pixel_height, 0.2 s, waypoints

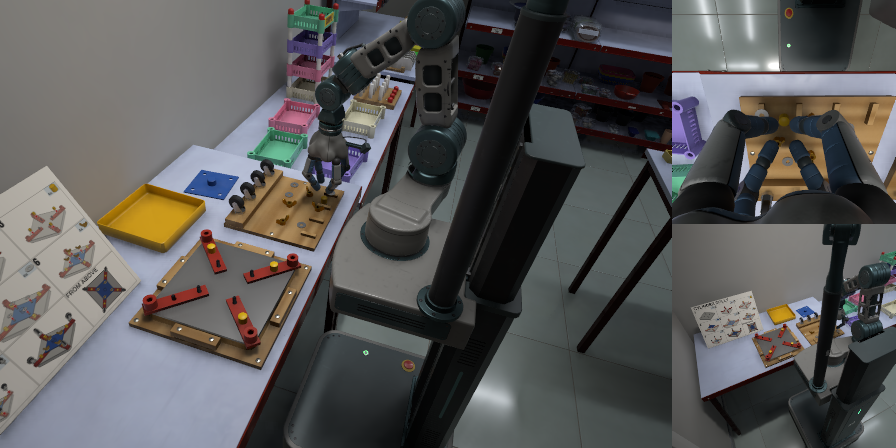R 30 689 1011, -1 100 0, -89 -1 -46, 28, tips 0 -23 157, 24 0 158, 0 24 158, -24 0 157. Base. Camera 754, 6 63 77, 100 -9 0

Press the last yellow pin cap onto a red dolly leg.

R324182065500500500501t500500500i500500500m500500500r500500500 B500500500
